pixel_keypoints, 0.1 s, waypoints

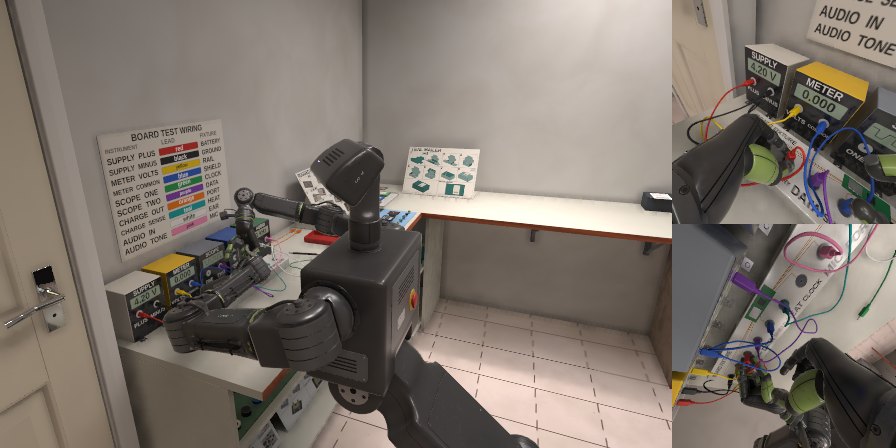R -322 120 1308, -31 60 -74, 47 77 43, 12, tips 15 28 124, 15 67 125, 6 43 74, -10 40 66, -21 39 60. L -374 224 1278, -30 45 84, 88 -21 43, 0, tips 15 -36 124, 17 -56 126, 6 -45 62, -10 -43 56, -22 -42 51. Base. Camera 665, -2 -95 -32

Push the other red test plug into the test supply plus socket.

R413520501392549499399564502t500500500i500500500m500500500r500500500l499500499 L379593503380611503374614503t506462479i507537478m500500500r500500500l500500500 B500501500
